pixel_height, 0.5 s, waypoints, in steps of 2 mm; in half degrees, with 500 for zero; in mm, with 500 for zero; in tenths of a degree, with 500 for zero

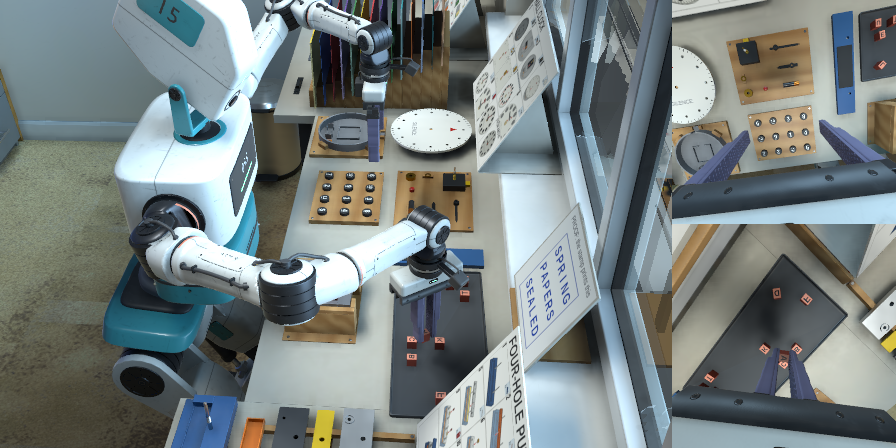R 119 1120 1062, 0 100 0, -89 0 -45, 17. L 48 1012 1578, 0 100 0, -12 0 -99, 128. Base. Camera 1958, -3 62 78, 100 5 0

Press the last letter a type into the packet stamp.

R381297442500406500483 L375139473 B500500500
